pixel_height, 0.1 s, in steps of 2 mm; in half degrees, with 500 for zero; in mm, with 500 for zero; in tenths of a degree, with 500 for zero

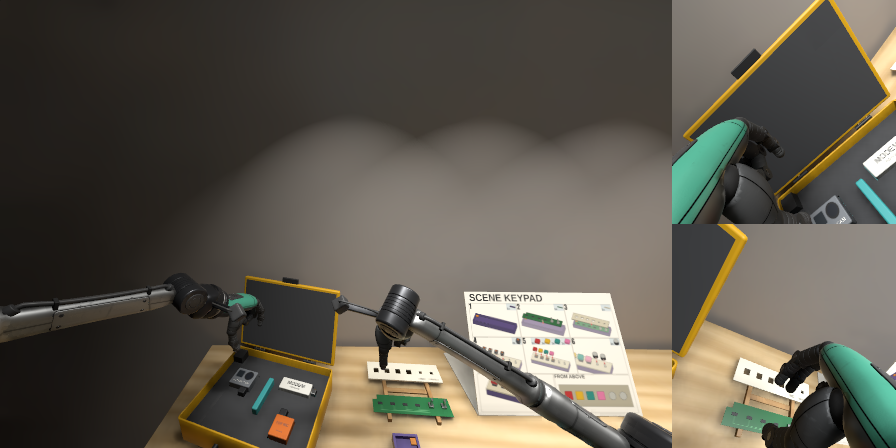R 117 426 413, -1 100 0, 29 0 96, 42, tips 15 18 124, 24 75 126, 6 75 125, -10 40 66, -21 39 59. L -212 421 463, 2 100 9, -40 9 -91, 44, tips 15 -6 124, 15 -87 125, 6 -43 74, -10 -40 65, -22 -40 58. Base. Camera 1424, 0 28 96, 100 -1 0

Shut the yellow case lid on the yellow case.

R383352499500500500501t500500500r500500500l500500499 L256313524504499497501t500500500i500500500m500500500r500500501l500500501 B500500500
